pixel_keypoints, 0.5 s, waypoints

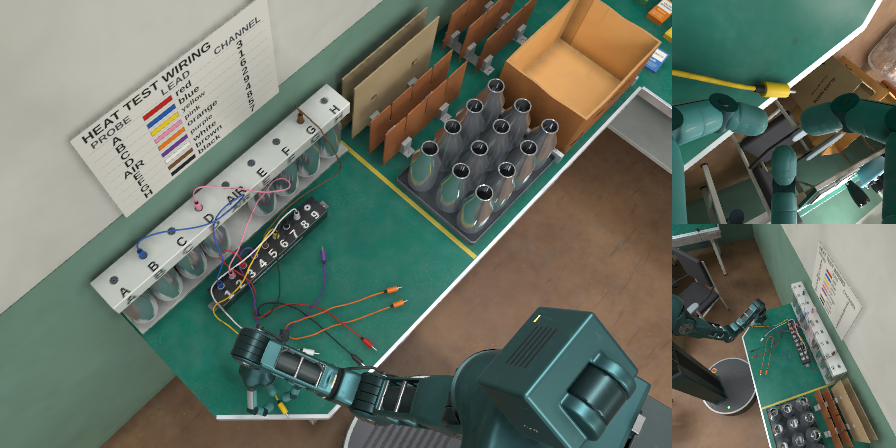R -130 392 1417, 27 79 54, 42 41 -81, 27, tips 0 -22 136, 19 11 136, -19 11 137. Base. Camera 1505, 1 -39 -92

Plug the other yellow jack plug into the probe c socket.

R423714499439754501446771506t500503506i500500501m500500500 B500500500
